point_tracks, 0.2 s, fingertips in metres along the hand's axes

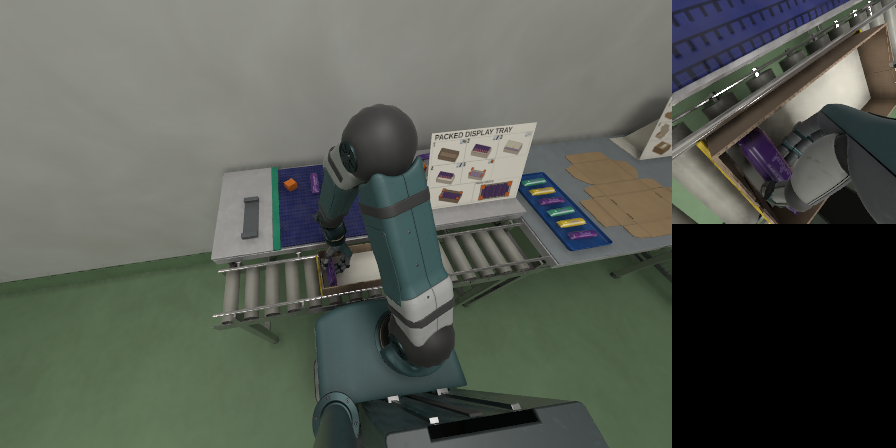R -16 154 791, -44 80 40, 83 19 52, 29, tips 14 24 124, 21 68 125, 4 68 126. Base. Head -7 56. Camera 1610, 0 -56 -83
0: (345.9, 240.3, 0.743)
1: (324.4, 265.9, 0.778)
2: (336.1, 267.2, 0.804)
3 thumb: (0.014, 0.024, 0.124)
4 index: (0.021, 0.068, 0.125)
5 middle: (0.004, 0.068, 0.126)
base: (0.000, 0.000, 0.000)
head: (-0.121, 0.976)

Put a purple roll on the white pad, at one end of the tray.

0: (345.8, 242.0, 0.749)
1: (326.3, 267.4, 0.789)
2: (334.4, 268.2, 0.807)
3 thumb: (0.015, 0.038, 0.121)
4 index: (0.020, 0.059, 0.123)
5 middle: (0.005, 0.062, 0.124)
